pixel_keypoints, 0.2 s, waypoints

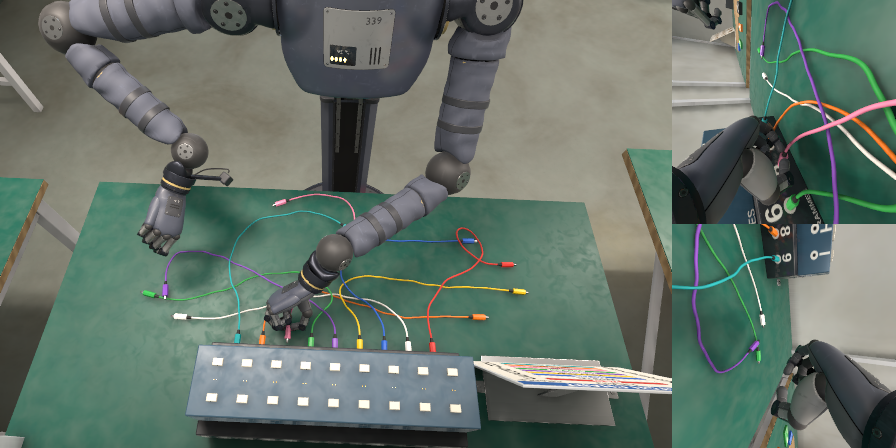R -402 35 945, -70 47 54, 22 86 -47, 9, tips 18 30 106, 18 64 108, 7 44 74, -10 40 66, -21 39 60. L -103 234 927, 2 94 33, 100 1 -8, 1, tips 17 -36 106, 18 -59 108, 7 -45 61, -10 -43 56, -22 -42 50. Base. Camera 1760, 2 -49 -87

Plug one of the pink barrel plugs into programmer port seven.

R345483500318512502318533498t500501501i501499500m500500500r500500500l500500500 L449590496455665496448664496t501490494i502510495m500500500r500500500l500500500 B500500500
